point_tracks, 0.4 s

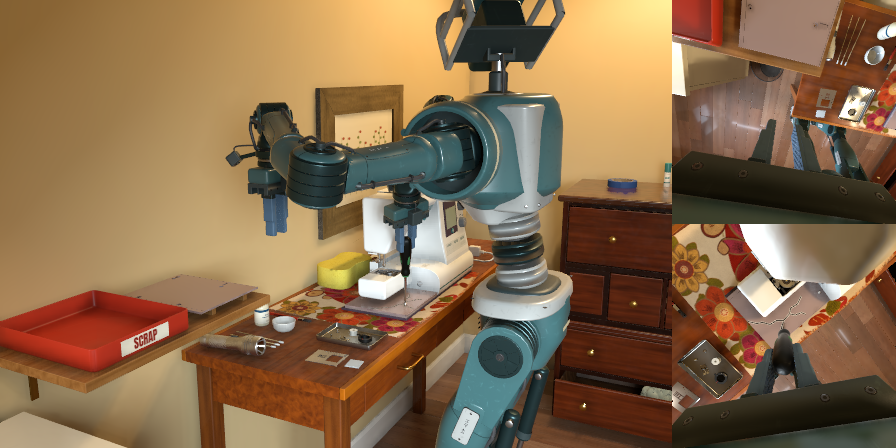R 179 54 1758, 3 89 46, 83 -28 48, 25. L -115 7 1325, 1 98 21, 51 -19 84, 23. Base. Camera 1382, -2 -98 -21
0: (405.5, 202.1, 1.703)
1: (397.8, 246.8, 1.747)
2: (411.6, 241.6, 1.769)
10: (273.5, 165.1, 1.300)
11: (281.8, 224.7, 1.343)
12: (268.9, 229.0, 1.307)
base: (0.000, 0.000, 0.000)

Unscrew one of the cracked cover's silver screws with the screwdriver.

0: (406.0, 202.1, 1.702)
1: (401.2, 243.7, 1.761)
2: (409.0, 244.6, 1.755)
10: (273.6, 165.2, 1.299)
11: (281.9, 224.8, 1.343)
12: (269.0, 229.1, 1.306)
